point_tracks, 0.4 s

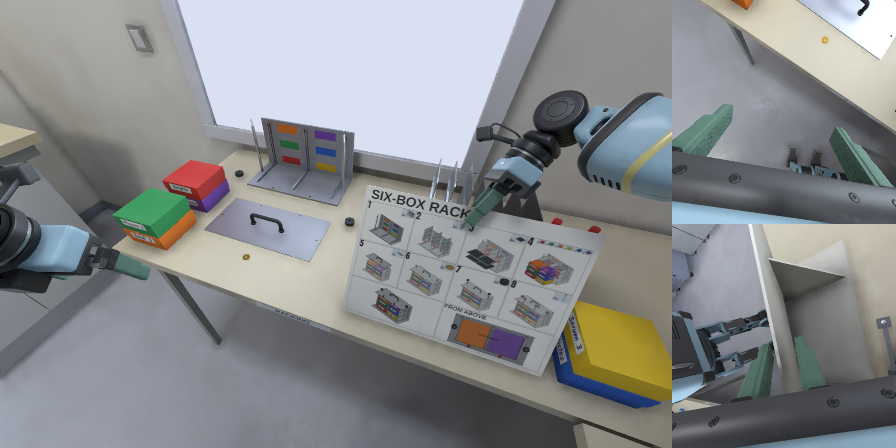R 260 -14 516, -55 76 34, 30 -20 93, 26. L -349 71 397, 0 40 91, 100 1 0, 110. Base. Head 0 44. Camera 595, 0 -72 -69
0: (519.4, 163.8, 0.475)
1: (472.5, 218.1, 0.494)
2: (468.4, 213.9, 0.537)
10: (10.0, 243.5, 0.288)
11: (143.4, 270.9, 0.397)
12: (55.8, 270.2, 0.397)
base: (0.000, 0.000, 0.000)
head: (-0.001, 0.768)

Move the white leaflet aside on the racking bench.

0: (519.3, 163.8, 0.475)
1: (471.8, 217.4, 0.501)
2: (468.9, 214.5, 0.531)
head: (-0.003, 0.768)
